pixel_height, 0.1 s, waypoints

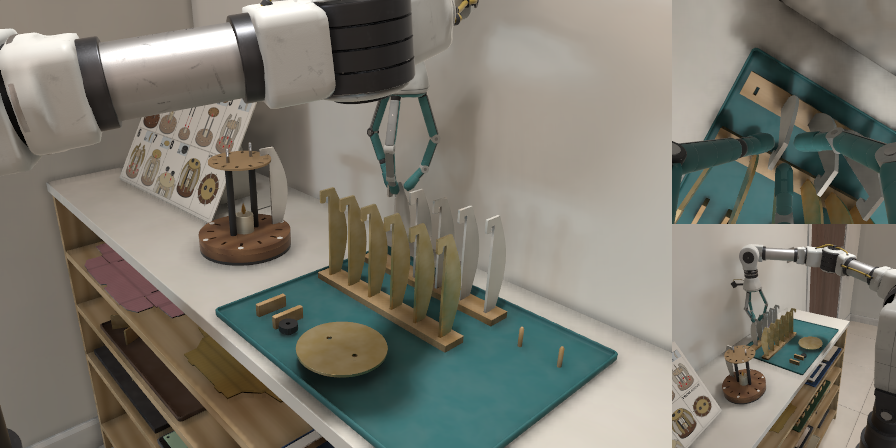R 97 311 900, 0 100 0, 64 0 -77, 20, tips 0 -16 200, 14 8 200, -14 8 199. Base. Camera 478, 0 39 92, 100 1 0

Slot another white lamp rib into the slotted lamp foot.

R397183167500500500491t500505500i496497500m503498500 B500500500
